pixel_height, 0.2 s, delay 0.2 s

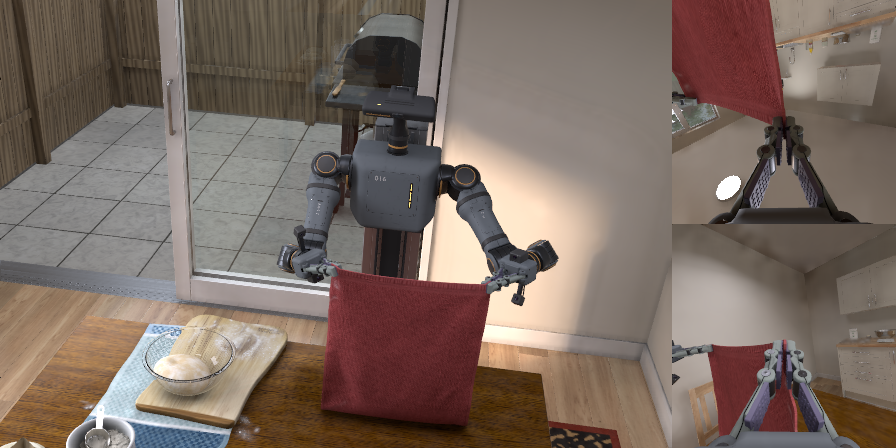R 35 906 1521, 49 -35 -80, -81 16 -56, 2. L 394 902 1467, -71 -2 -70, 70 -11 -70, 2. Camera 1376, 2 46 89, 100 -4 0

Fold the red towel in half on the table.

R328306405508510504498 L485323408495490495498
